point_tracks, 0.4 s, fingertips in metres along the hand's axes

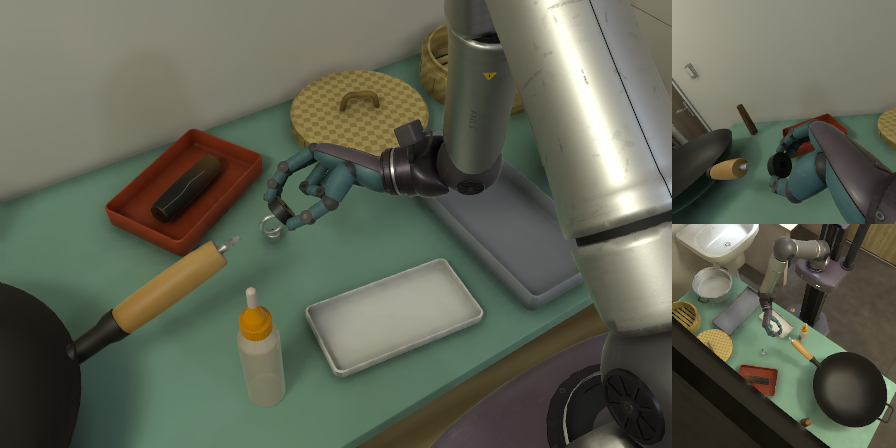R -65 -22 806, -75 66 8, -56 -70 45, 32, tips 15 22 124, 24 68 125, 6 68 125, -10 43 56, -22 42 50. Base. Camera 1620, 1 -67 -74
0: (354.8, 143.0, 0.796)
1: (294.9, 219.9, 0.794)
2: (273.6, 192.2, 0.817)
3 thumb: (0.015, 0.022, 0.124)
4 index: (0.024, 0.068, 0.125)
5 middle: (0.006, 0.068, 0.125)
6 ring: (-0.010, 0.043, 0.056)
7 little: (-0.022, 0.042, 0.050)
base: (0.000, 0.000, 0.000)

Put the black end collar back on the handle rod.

0: (334.4, 167.5, 0.790)
1: (263.4, 234.2, 0.773)
2: (248.5, 213.0, 0.788)
3 thumb: (0.016, 0.032, 0.122)
4 index: (0.023, 0.062, 0.124)
5 middle: (0.006, 0.064, 0.123)
7 little: (-0.021, 0.042, 0.050)
